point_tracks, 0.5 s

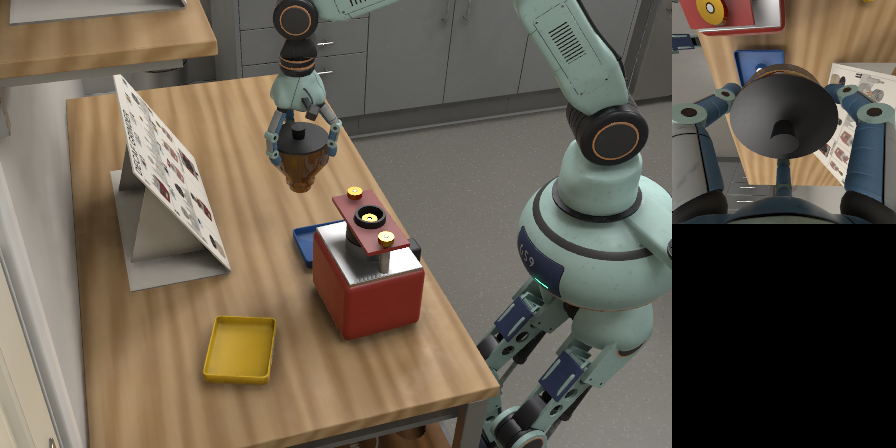R -67 -143 1391, -1 79 62, -98 -14 16, 99, tips 0 -60 147, 49 27 147, -49 27 147. Base. Camera 1002, 2 -79 -61
0: (296.6, 84.0, 1.317)
1: (330.1, 147.9, 1.382)
2: (265.9, 139.8, 1.400)
3: (0.000, -0.060, 0.147)
4: (0.049, 0.027, 0.147)
5: (-0.049, 0.027, 0.147)
base: (0.000, 0.000, 0.000)

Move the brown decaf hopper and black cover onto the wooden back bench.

0: (259.4, 109.2, 1.446)
1: (282.1, 172.0, 1.496)
2: (242.3, 153.5, 1.544)
3: (0.000, -0.047, 0.147)
4: (0.028, 0.016, 0.144)
5: (-0.028, 0.017, 0.145)
